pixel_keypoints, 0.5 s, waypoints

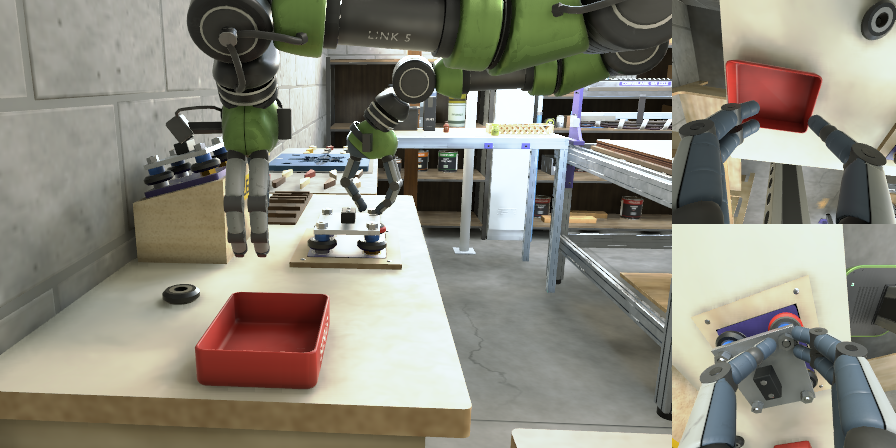R 65 -36 1062, 0 97 24, 96 7 -28, 17, tips 0 -17 145, 12 17 146, -12 17 146. L -88 9 628, 0 97 24, 1 -24 97, 54, tips 0 36 145, 12 -35 146, -12 -35 146. Base. Camera 291, 0 -97 -24

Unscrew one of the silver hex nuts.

R536368500529462512542468487t500496502i500504500m500503501 L415345500424498504414526497t500500500i500500500m500500500 B500500500
